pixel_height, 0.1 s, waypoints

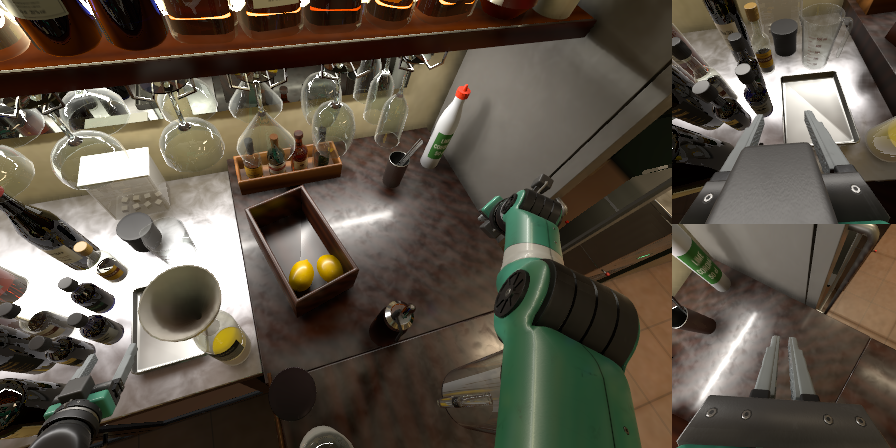R 392 578 369, 27 84 47, 68 18 -71, 12. L -377 682 89, -23 66 71, 96 2 29, 60. Base. Camera 805, 7 86 51, 100 -8 0

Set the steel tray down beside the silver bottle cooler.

R486220227499500500500 L110356129500501501500 B500500500
